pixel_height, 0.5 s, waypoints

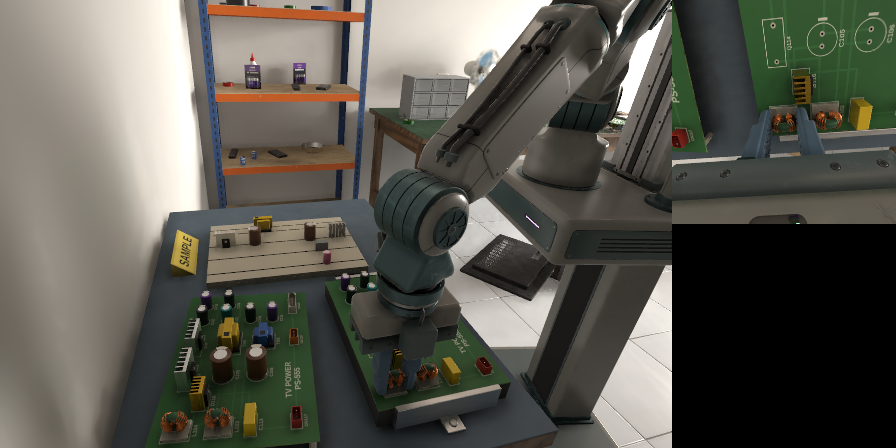R 86 377 335, -1 100 0, 96 1 26, 24. Camera 423, 2 45 89, 100 -4 0

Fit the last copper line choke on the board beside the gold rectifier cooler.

R393376048499500499515
